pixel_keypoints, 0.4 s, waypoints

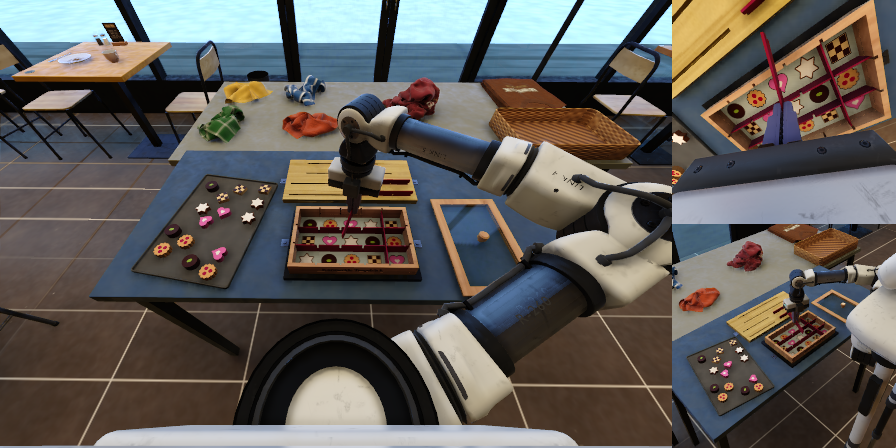R 42 -40 584, -1 62 79, 94 26 -20, 2. Base. Head 0 52. Camera 511, 0 -62 -78

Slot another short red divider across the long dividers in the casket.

R533445473524501472529502480 B500500500 E498500
